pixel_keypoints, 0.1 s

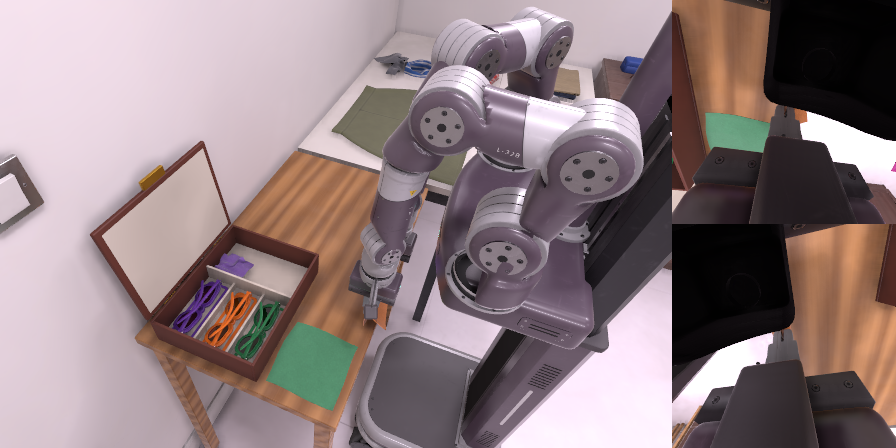R 113 111 950, -9 75 65, -93 -30 22, 2. L 75 180 877, -3 66 75, 93 30 -23, 2. Base. Camera 813, 5 -71 -70

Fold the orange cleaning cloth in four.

R557514501551572502545568500 L540576501537626502531622500 B500500500
